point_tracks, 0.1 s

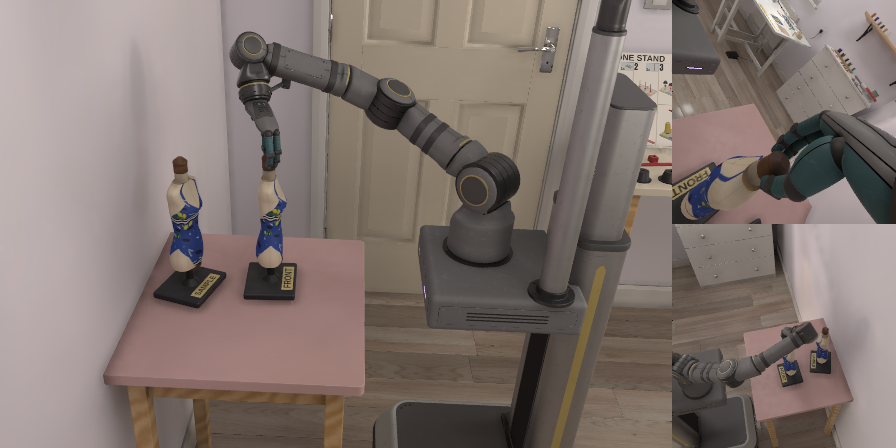R -133 -130 1399, -3 87 49, 33 48 -82, 24, tips 13 19 104, 20 55 106, 6 56 106. Base. Camera 1627, 3 -87 -50
0: (267.2, 100.5, 1.340)
1: (265.7, 153.5, 1.417)
2: (271.1, 162.3, 1.381)
3: (0.013, 0.019, 0.104)
4: (0.020, 0.055, 0.106)
5: (0.006, 0.056, 0.106)
base: (0.000, 0.000, 0.000)

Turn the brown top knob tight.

0: (267.5, 100.9, 1.340)
1: (266.9, 155.3, 1.411)
2: (270.3, 161.1, 1.387)
3: (0.013, 0.024, 0.103)
4: (0.020, 0.054, 0.105)
5: (0.006, 0.053, 0.105)
